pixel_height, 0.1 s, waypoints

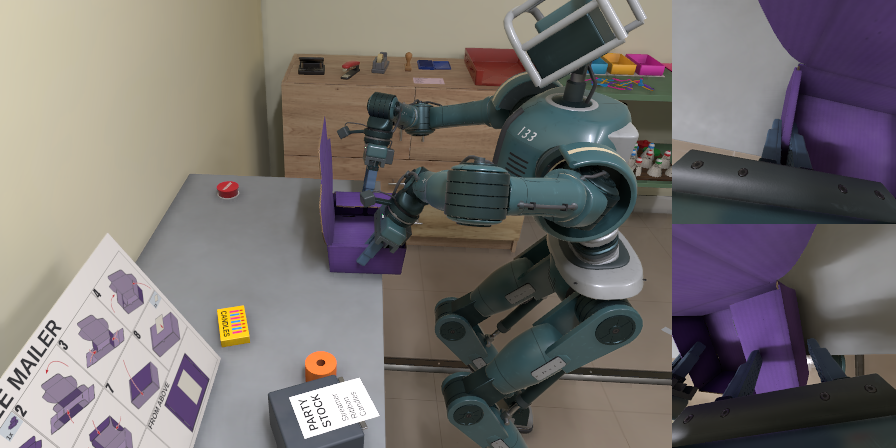R 86 663 1188, -15 94 -30, 1 31 95, 64. L 68 697 965, -53 85 2, 4 0 100, 9. Base. Camera 739, 1 54 84, 100 -1 0

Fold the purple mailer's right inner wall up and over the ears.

R364201045537510537499 L363257038500501500495 B500500500
